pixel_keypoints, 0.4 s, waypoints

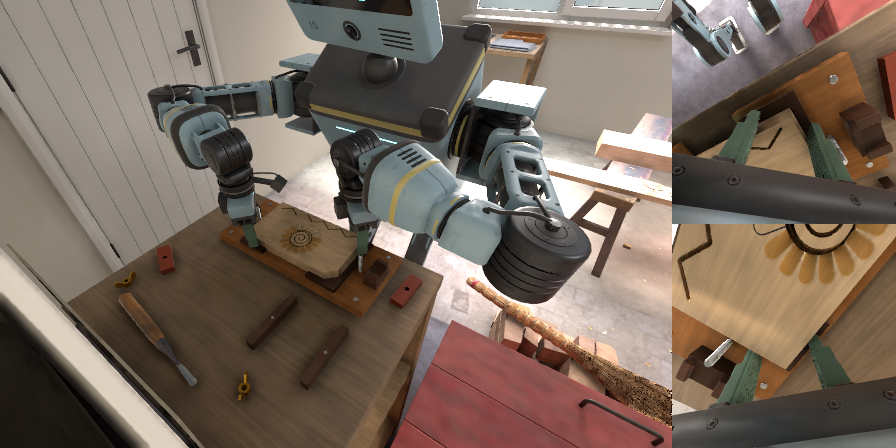R -189 19 740, 5 73 68, 22 66 -72, 52. L 48 32 706, 6 75 66, 23 64 -74, 53. Base. Camera 532, -2 -77 -64

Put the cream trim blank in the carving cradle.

R407448506420499498420527501 L519455516522537515514507508 B500500500
